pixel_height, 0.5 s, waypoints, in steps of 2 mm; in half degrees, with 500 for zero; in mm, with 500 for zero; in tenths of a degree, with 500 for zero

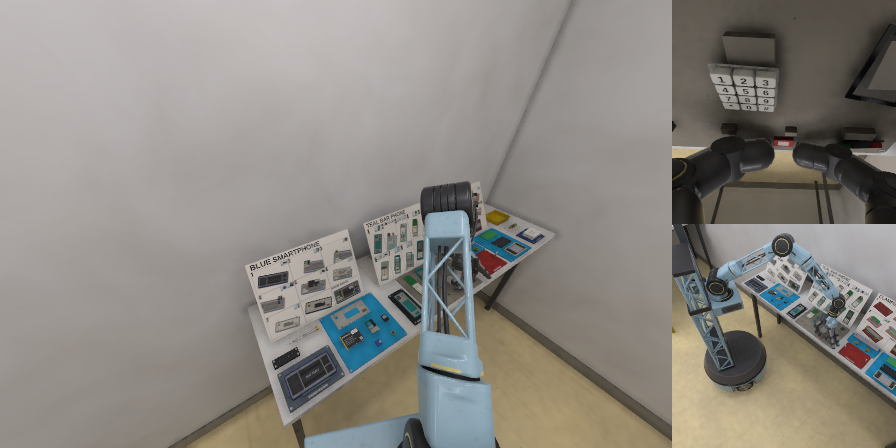R 586 799 674, 22 91 -36, 86 -1 51, 15, tips 0 -20 158, 30 120 161, 0 18 160, -30 119 162. Base. Camera 1635, 0 56 83, 100 0 0

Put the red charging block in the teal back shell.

R466285420500500500506t500497500i500500499m500503500r500500500 B500500500
